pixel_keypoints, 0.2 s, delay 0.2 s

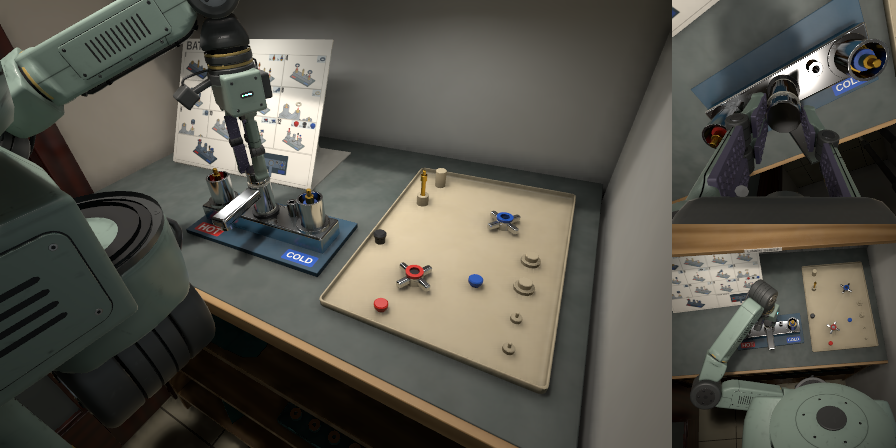R -132 -98 601, 9 81 59, 53 46 -71, 34. Base. Camera 403, -9 -80 -59

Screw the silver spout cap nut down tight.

R400297500411399509427421491
